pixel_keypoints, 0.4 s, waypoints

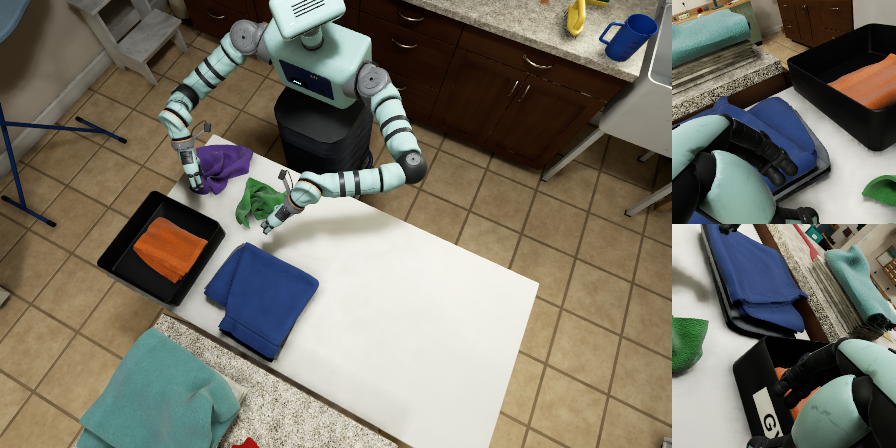R -431 -141 1208, 1 45 89, 17 88 -44, 35, tips 13 16 104, 18 63 105, 3 63 105. L -205 -13 1165, -42 9 90, 51 -80 32, 28, tips 13 -19 104, 18 -60 105, 4 -61 105. Base. Camera 2014, 1 -37 -93

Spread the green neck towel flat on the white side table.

R363387511371410510382429512t500501500i500500500m500500500 L441492511432483508421505505t500503500i500499500m500499500
